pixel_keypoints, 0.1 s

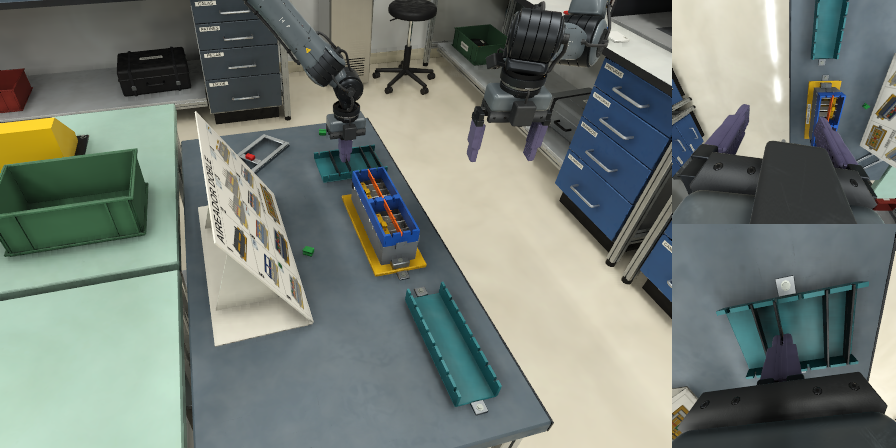R 25 -187 1312, -1 74 68, 97 -16 20, 2. L 296 -129 857, -1 74 67, -100 2 -4, 94. Base. Camera 1631, 1 -74 -67

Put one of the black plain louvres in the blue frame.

R510320477506381479511380478 L681299500 B500500500
